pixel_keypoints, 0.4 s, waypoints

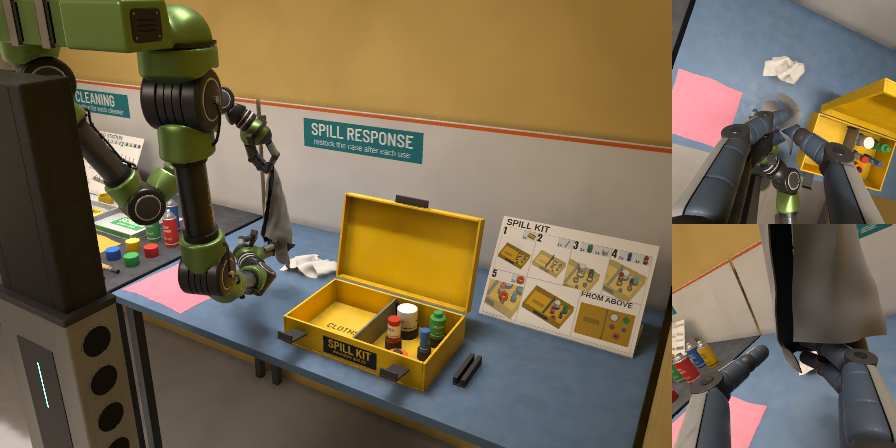R -227 47 1824, 23 -37 90, 96 26 -13, 33, tips 0 -26 145, 12 25 147, -12 24 146. L -200 -168 1724, 21 74 64, 94 2 -34, 0, tips 0 5 145, 12 -3 147, -12 -1 147. Base. Camera 1736, -1 -93 -38

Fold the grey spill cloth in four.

R412544501420518501433524502t500503500i500498500m500498500 L419361500t500480489i500517491m500517491 B500500500
